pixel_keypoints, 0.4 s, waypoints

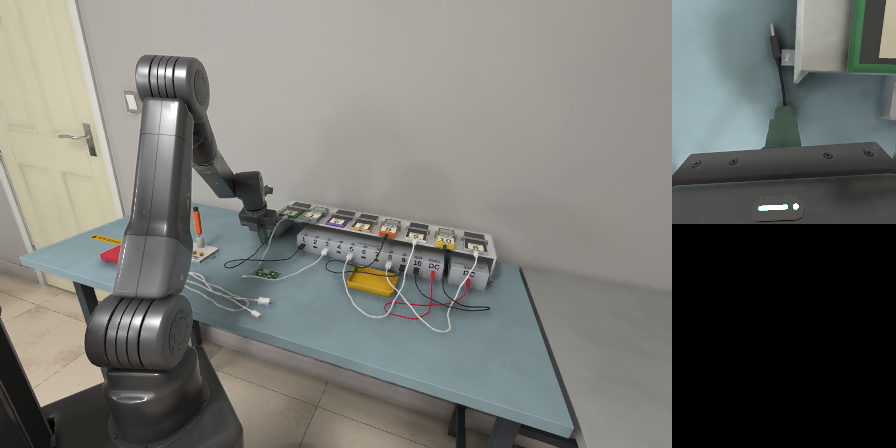R -243 51 1080, 2 74 68, 98 14 -18, 0. Base. Camera 505, 5 -92 -40

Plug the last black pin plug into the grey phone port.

R415477501418517501424518502 B500500500
